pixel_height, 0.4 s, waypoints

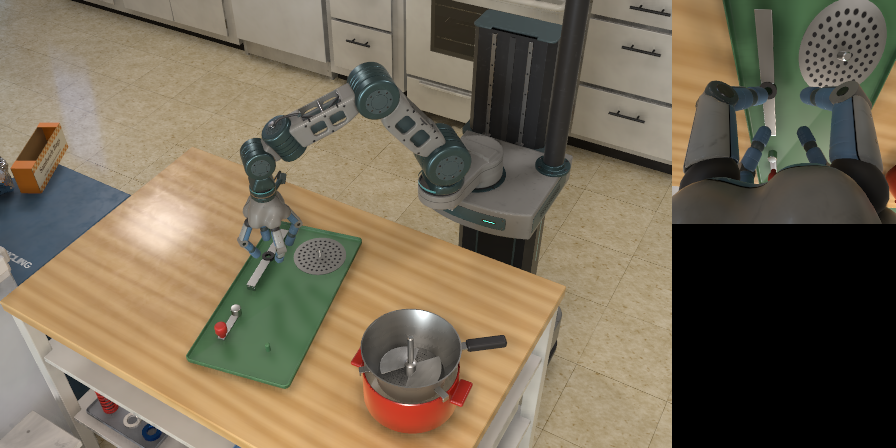R -235 1278 1357, 1 100 0, 42 0 -91, 64, tips 0 -42 157, 42 0 157, 0 41 157, -41 0 157. Base. Camera 1359, -4 67 74, 100 6 0

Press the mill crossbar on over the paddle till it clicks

R265241070501502500501t500500500i501500500m500501500r500500500 B500500500
